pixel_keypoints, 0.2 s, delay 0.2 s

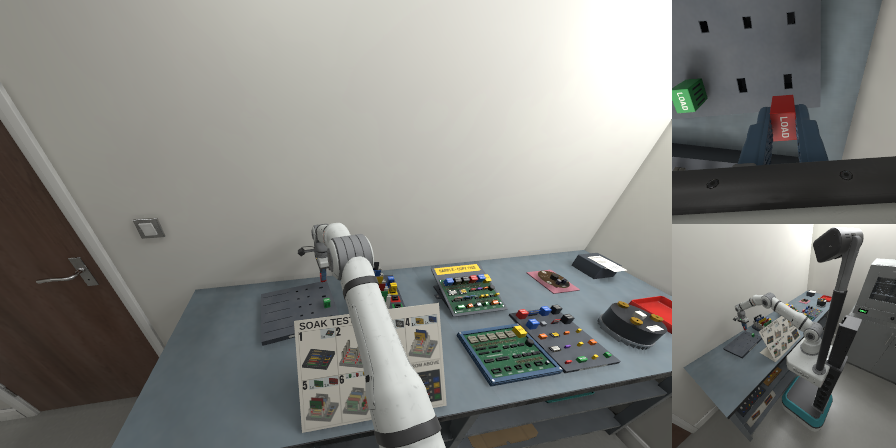R -58 230 998, -1 87 50, -29 -48 83, 19. Base. Camera 791, 0 -87 -49

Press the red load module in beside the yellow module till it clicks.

R504528449504566459503561445
